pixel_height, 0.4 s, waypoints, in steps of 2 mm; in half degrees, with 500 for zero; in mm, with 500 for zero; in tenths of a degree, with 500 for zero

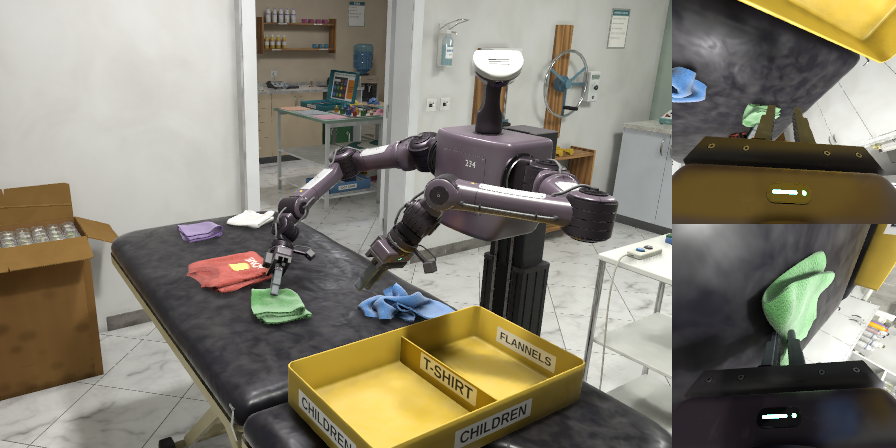R -162 704 1544, -10 62 -78, 31 -72 -62, 10. L 74 556 1274, -56 81 14, -58 -27 -76, 25. Base. Camera 1576, 0 31 95, 100 -2 0

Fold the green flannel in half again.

R273292436500500499518 L364283510500500500500 B500500500
